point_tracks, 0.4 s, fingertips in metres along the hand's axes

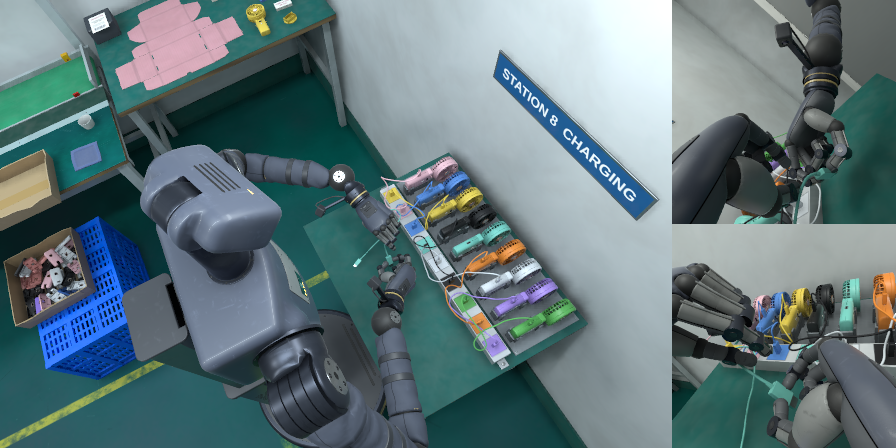R 149 102 1207, -29 -37 88, 87 -49 9, 4, tips 19 33 107, 18 59 108, 7 45 63, -10 43 56, -22 42 51. L 146 54 1169, 57 65 51, -31 -40 86, 7, tips 15 -31 125, 16 -63 126, 6 -43 74, -10 -40 66, -22 -39 60. Base. Camera 1224, -14 -45 -88
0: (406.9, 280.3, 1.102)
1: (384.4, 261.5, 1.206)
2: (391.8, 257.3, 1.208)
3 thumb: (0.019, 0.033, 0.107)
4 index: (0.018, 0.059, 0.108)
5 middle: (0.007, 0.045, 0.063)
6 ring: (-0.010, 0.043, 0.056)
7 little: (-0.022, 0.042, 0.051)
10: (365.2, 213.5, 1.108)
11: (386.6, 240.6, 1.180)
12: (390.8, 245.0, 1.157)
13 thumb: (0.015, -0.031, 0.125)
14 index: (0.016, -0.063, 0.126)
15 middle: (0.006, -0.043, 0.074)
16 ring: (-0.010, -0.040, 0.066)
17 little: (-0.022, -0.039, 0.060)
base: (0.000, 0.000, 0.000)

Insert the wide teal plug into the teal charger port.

0: (407.8, 281.2, 1.100)
1: (385.5, 260.9, 1.204)
2: (391.6, 257.3, 1.205)
3 thumb: (0.020, 0.048, 0.098)
4 index: (0.022, 0.045, 0.098)
5 middle: (0.007, 0.044, 0.064)
7 little: (-0.021, 0.041, 0.052)
10: (365.0, 213.4, 1.108)
11: (386.4, 240.5, 1.180)
12: (390.6, 244.9, 1.157)
17 little: (-0.021, -0.039, 0.059)
